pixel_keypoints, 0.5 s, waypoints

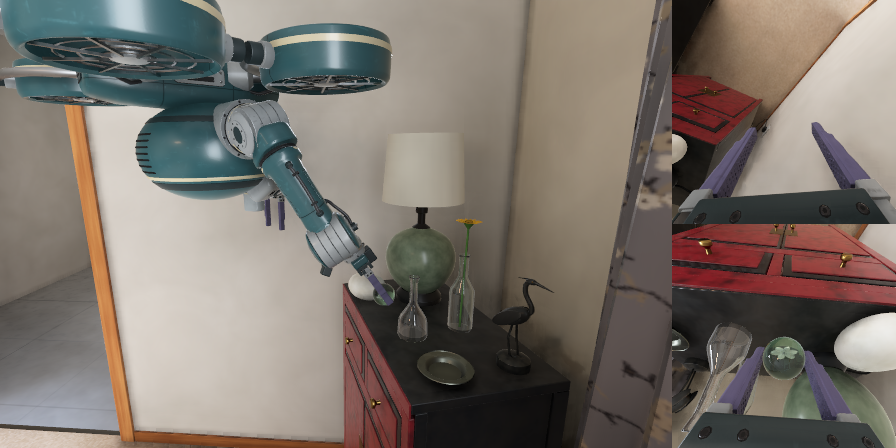R 124 183 927, 57 77 28, -18 -21 96, 57. L -214 2 1248, 1 98 22, -64 -16 75, 80. Camera 1292, -1 -98 -22

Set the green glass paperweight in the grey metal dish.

R517570354552636369540617366 L437449500
